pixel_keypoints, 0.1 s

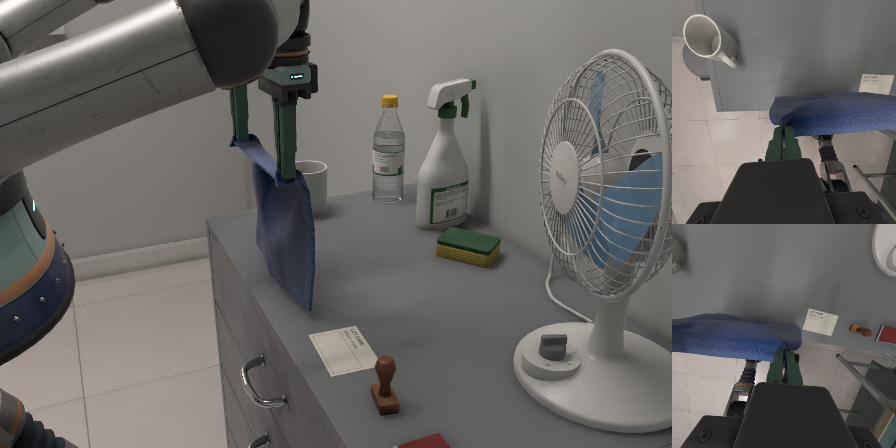R -66 -75 880, 0 91 41, 46 36 -81, 3. L -147 -141 1027, 1 91 40, 44 36 -82, 3. Camera 513, -1 -91 -40

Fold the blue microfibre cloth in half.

R447269496446403494452408498 L399237496406358499402353495
